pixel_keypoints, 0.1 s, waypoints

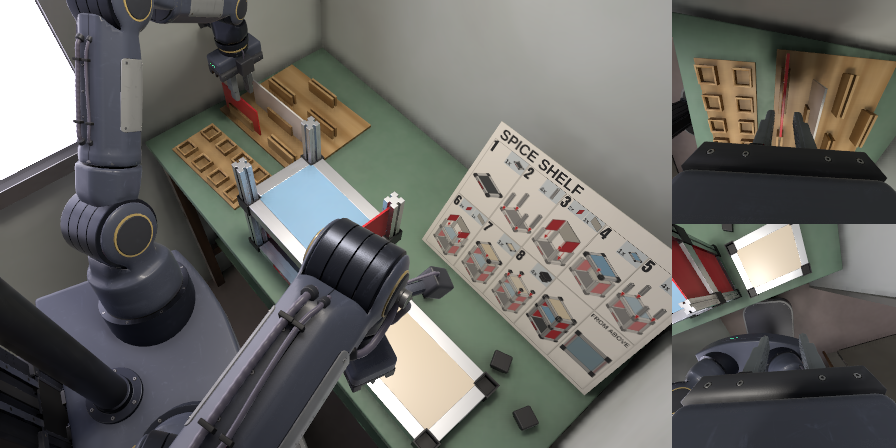R 15 156 612, 0 53 85, 41 77 -48, 42. L -215 -305 1196, 0 54 84, 73 -58 37, 26. Base. Camera 1746, 0 -53 -85

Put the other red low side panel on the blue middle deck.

R515639500501662500523734500 L399253523416307521400322521 B500501500
